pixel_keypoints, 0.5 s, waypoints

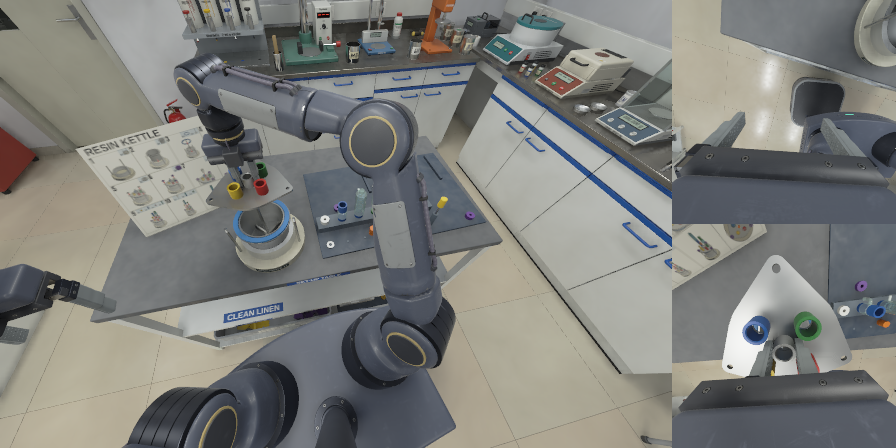R -219 -111 560, 0 57 82, 98 -17 12, 30. L -427 150 350, 0 57 82, 93 -31 22, 110. Base. Head -22 55. Camera 659, 0 -57 -82

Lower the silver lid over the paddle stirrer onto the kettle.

R396390500410450503418449496 L131607498 B500500500
